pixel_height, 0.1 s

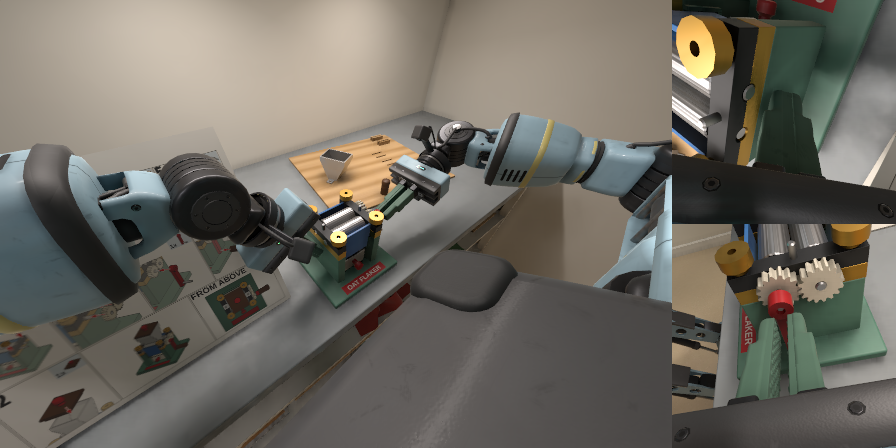R 99 291 340, -72 40 -56, -61 1 79, 8. L -38 309 255, 46 82 34, -65 57 -50, 0. Base. Head -42 44. Camera 385, 0 69 72, 100 0 0

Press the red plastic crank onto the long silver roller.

R383211093500500500501 L315248076500500500501 B500500500
